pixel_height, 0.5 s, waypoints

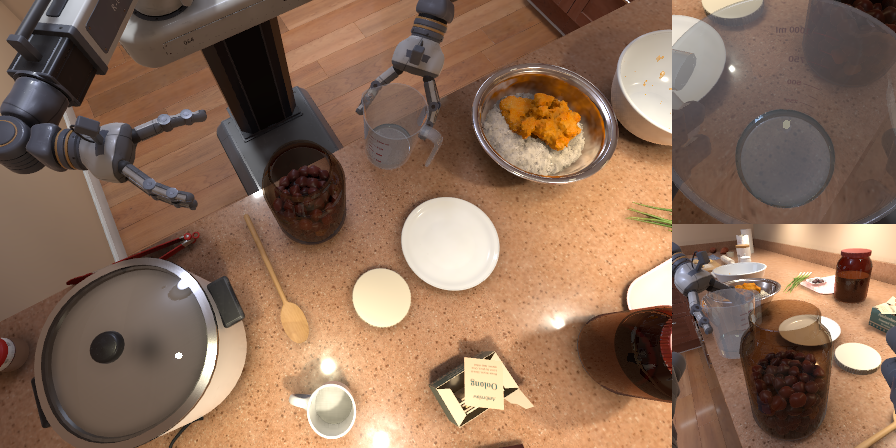R -240 491 284, 98 18 1, 1 -1 -100, 126, tips 0 -75 146, 12 74 147, -12 74 147. L 99 614 429, -30 67 -68, -91 0 41, 114, tips 0 74 145, 12 -59 149, -12 -56 147. Camera 749, -3 94 33, 100 3 0

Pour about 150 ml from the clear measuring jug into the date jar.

R190156258t500500500i500500500m500500500 L396116144500500500485t500477506i500516501m500531498
